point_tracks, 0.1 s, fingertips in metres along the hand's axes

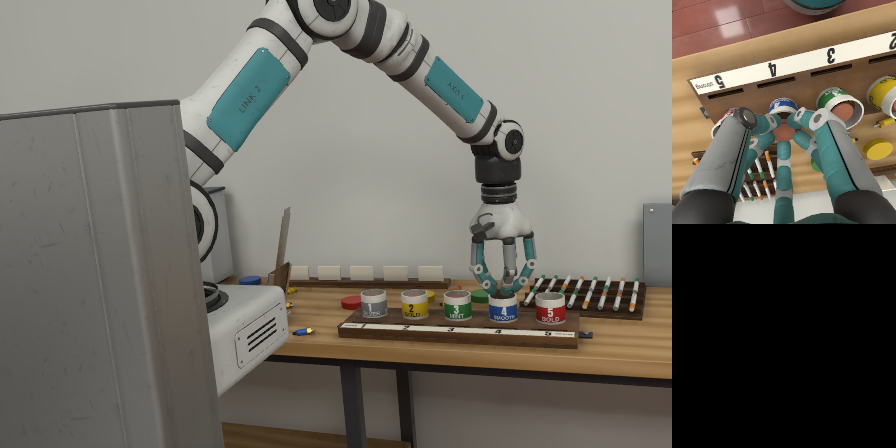R 291 106 1173, 9 97 21, -5 -21 98, 23, tips 0 -19 146, 18 -6 146, 12 16 146, -12 16 146, -18 -6 146. Base. Camera 427, -9 -98 -18
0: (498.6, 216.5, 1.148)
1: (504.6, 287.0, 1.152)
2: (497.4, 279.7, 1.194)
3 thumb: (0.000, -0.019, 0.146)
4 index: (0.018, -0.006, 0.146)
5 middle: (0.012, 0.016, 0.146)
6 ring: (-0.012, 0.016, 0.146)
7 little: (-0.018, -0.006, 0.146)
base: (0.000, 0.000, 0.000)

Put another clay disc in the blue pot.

0: (498.8, 218.6, 1.149)
1: (503.6, 287.8, 1.160)
2: (498.8, 282.9, 1.188)
3 thumb: (0.000, -0.011, 0.142)
4 index: (0.006, -0.002, 0.140)
5 middle: (0.004, 0.006, 0.140)
6 ring: (-0.004, 0.006, 0.140)
7 little: (-0.006, -0.002, 0.140)
